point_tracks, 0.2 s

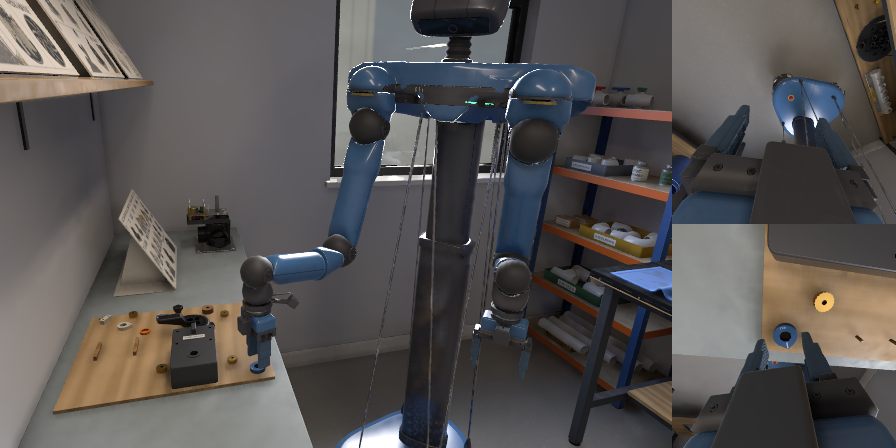R -191 323 1069, -4 95 30, -57 -27 78, 49. L 374 328 1016, -4 95 30, -89 -17 42, 94. Base. Camera 1541, 4 -95 -30
0: (256.1, 311.2, 1.033)
1: (263.3, 362.3, 1.043)
2: (251.0, 348.1, 1.096)
10: (504.1, 318.1, 0.980)
11: (471.1, 356.9, 1.040)
12: (522.5, 371.8, 0.992)
base: (0.000, 0.000, 0.000)

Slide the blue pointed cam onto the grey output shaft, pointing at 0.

0: (256.1, 315.0, 1.036)
1: (263.8, 365.7, 1.046)
2: (250.6, 351.7, 1.098)
10: (504.1, 318.2, 0.980)
11: (471.1, 356.9, 1.040)
12: (522.5, 371.8, 0.992)
